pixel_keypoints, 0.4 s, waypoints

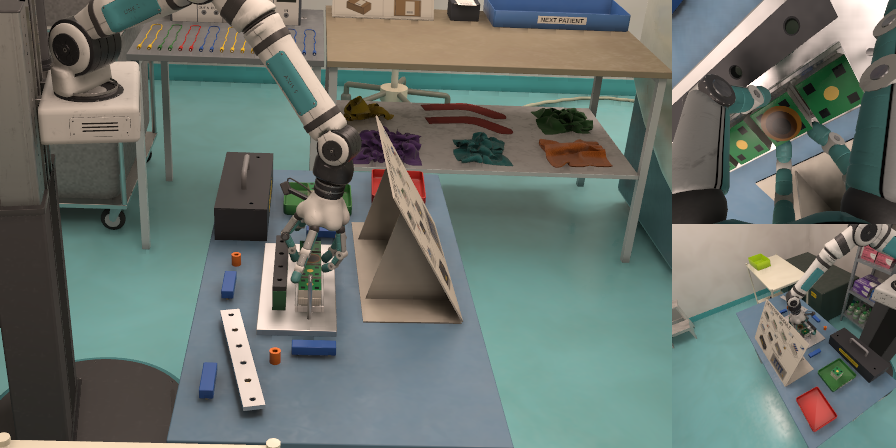R -47 70 1907, -21 87 44, 98 18 11, 51, tips 0 -34 145, 109 -36 133, 19 27 145, -19 27 145, -109 -35 132. Base. Camera 1802, 4 -89 -45

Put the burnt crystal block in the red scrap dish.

R488475501458549501495558502t500497501i505498495m502503501r498503501l496499496 B500500500
